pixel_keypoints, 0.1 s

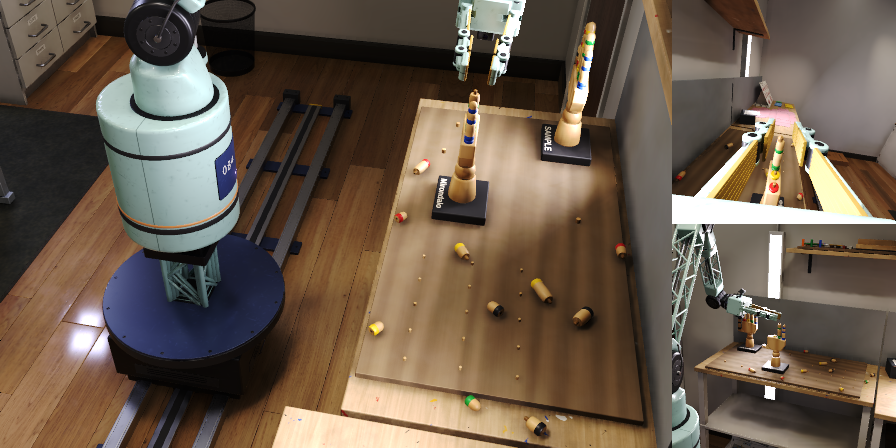R 245 -269 1297, -24 73 -64, -97 -19 15, 36. Base. Camera 917, 0 -77 -64

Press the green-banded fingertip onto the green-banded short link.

R652214457656295469624284469 B500500500
